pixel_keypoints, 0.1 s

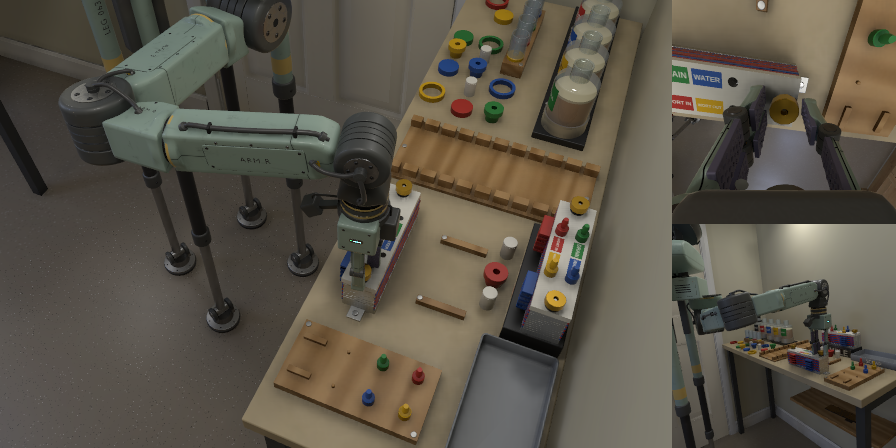R 38 66 959, 1 62 78, -26 76 -60, 35. Base. Camera 889, -1 -62 -78

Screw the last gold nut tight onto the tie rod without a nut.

R526489500520543500529587500 B500500500
